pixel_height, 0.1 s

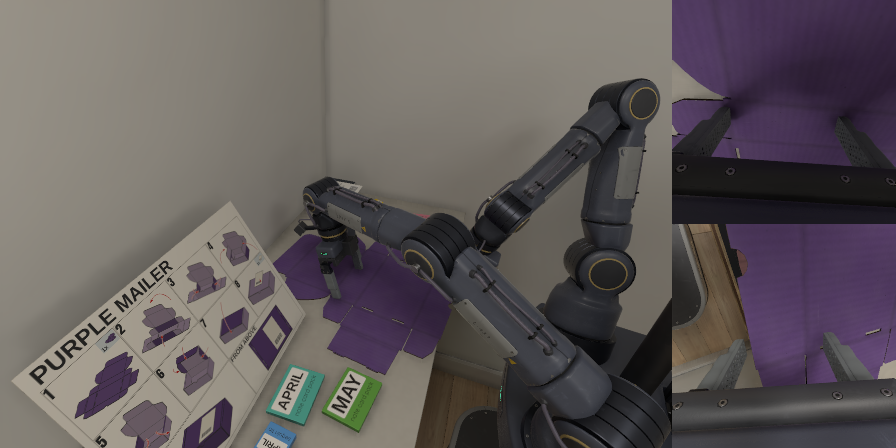R 283 608 702, -32 93 18, -82 -37 45, 80. L 30 611 698, 26 95 -14, 48 0 88, 110. Base. Camera 628, 0 54 84, 100 0 0

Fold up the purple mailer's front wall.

R446280005503500506500 L349282004499500497501
